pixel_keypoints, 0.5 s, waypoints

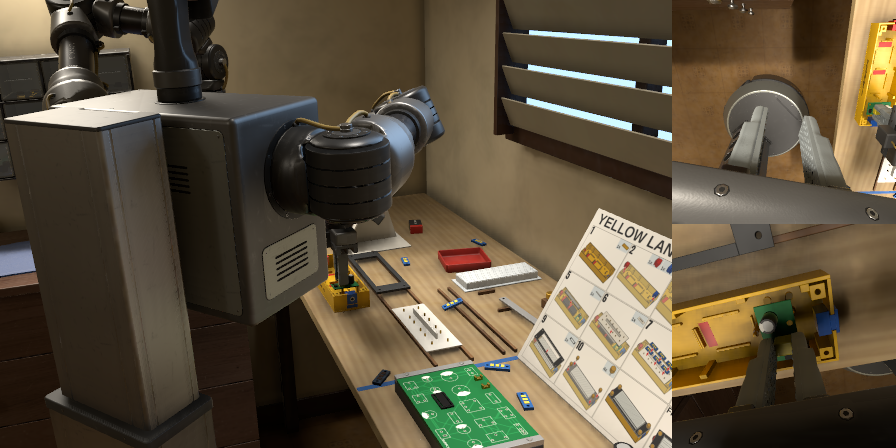R 12 115 1482, 5 94 33, 27 30 -91, 15. L -253 -131 1455, 6 94 32, 100 -7 1, 29. Base. Camera 1415, -6 -95 -32

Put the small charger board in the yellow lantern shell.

R503509495504582495507588504 L374323500 B500500500
